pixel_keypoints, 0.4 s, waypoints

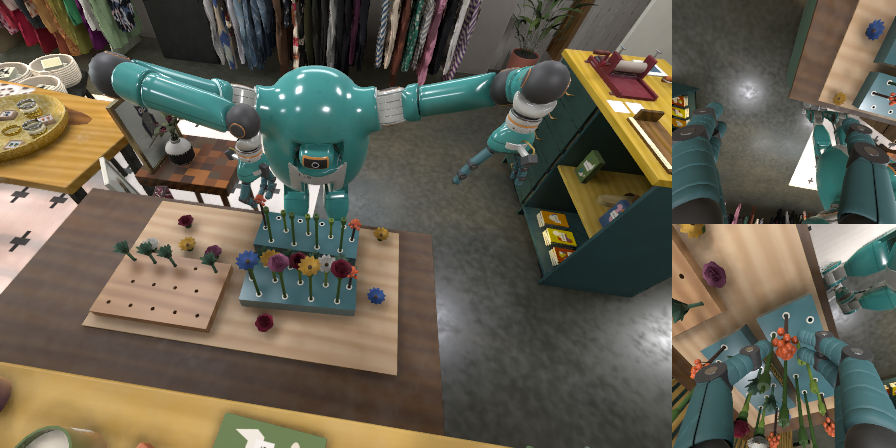R -209 -70 840, -5 63 78, 49 -66 57, 28, tips 0 -22 145, 12 22 146, -12 22 146. L 363 -109 738, -5 61 79, -100 3 -8, 126, tips 0 75 145, 12 -74 147, -12 -74 147. Base. Camera 823, 5 -61 -79

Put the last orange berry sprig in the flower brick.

R417415515419470518427459508t500507498i500495499m500493498 L675368500 B500500500
